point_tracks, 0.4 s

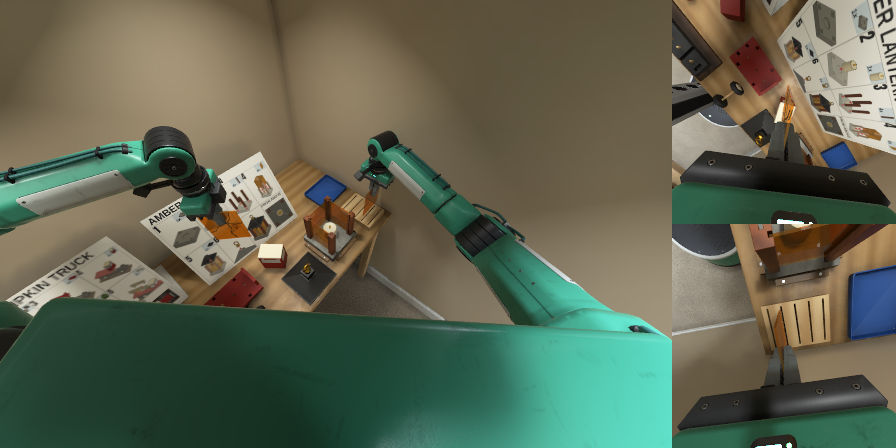R 140 -119 842, 0 55 84, -78 -53 34, 2. L -296 -14 575, 0 54 84, -11 -84 54, 2. Base. Camera 802, 0 -54 -84
0: (377.3, 167.3, 0.741)
1: (374.7, 192.8, 0.838)
2: (369.7, 190.0, 0.845)
10: (195.4, 185.9, 0.475)
11: (220.3, 214.2, 0.581)
12: (218.9, 221.3, 0.569)
base: (0.000, 0.000, 0.000)

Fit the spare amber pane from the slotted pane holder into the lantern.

0: (377.4, 166.2, 0.737)
1: (374.5, 191.9, 0.834)
2: (370.0, 189.3, 0.841)
10: (195.2, 185.6, 0.474)
11: (220.1, 214.3, 0.581)
12: (218.8, 220.7, 0.570)
